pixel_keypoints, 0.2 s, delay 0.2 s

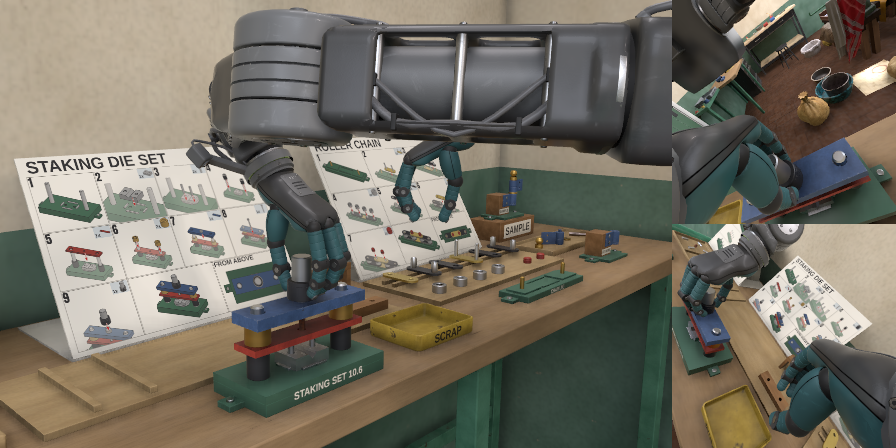R 137 -17 1016, 0 98 18, -97 -4 24, 28, tips 15 25 124, 21 68 125, 4 68 126, -12 69 122. L -43 74 851, 0 98 19, -81 -11 58, 28, tips 15 -26 124, 21 -70 125, 4 -69 124, -12 -67 122. Base. Camera 354, 0 -98 -18

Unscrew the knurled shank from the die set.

R594360500609482499574481500t500500500i500500500m500500500r500500500 L465444499453590474479586522t503479494i499512497m500503499r500502500 B500500500
